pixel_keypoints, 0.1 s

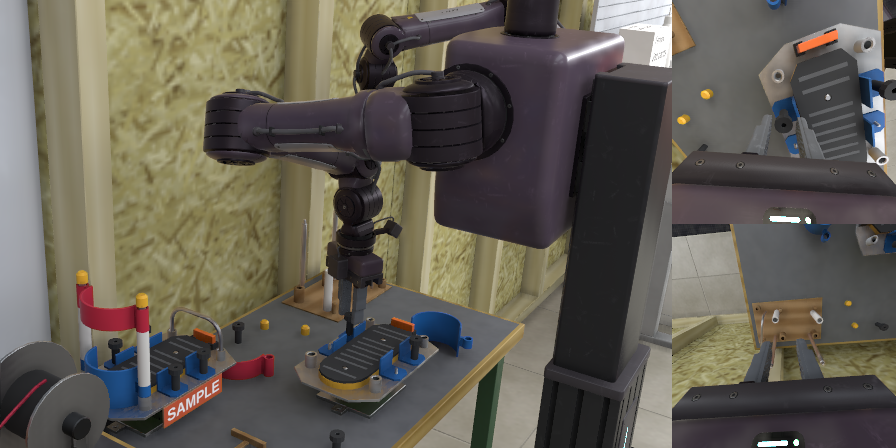R 68 -100 1695, -6 94 34, -54 26 -80, 31. L 27 158 1476, -5 94 34, 54 32 -78, 31. Base. Camera 760, 5 -94 -34

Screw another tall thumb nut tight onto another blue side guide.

R536340500 L518537500527636506501625494 B500500500
